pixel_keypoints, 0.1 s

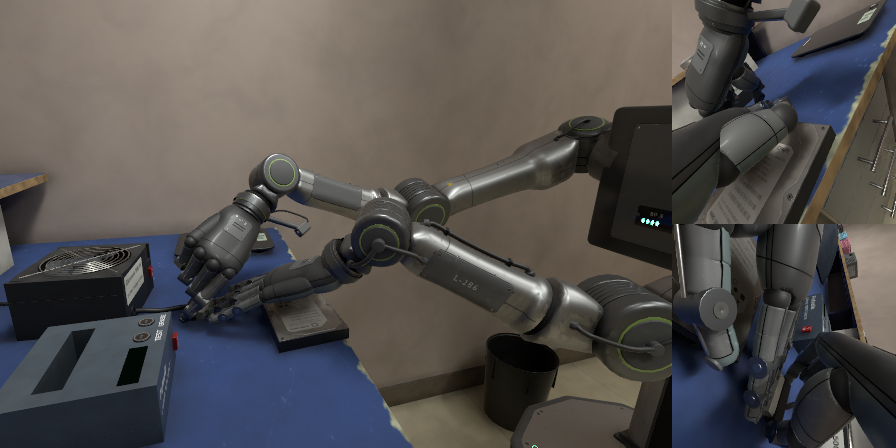R -224 127 585, -60 77 20, 2 26 -96, 33, tips 15 21 148, 17 90 149, 7 54 74, -12 51 66, -26 50 60. L -77 177 591, -16 93 35, 94 24 -22, 52, tips 66 -109 81, 40 -174 111, 10 -183 122, -25 -172 117, -58 -146 99. Camera 1049, 2 -96 -27

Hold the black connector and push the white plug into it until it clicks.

R402534499366611488359628513t511539488i506462489m500499501r500500500l501499501 L455564501472671500428652503t499500500i500500500m497496494r497496494l500500499
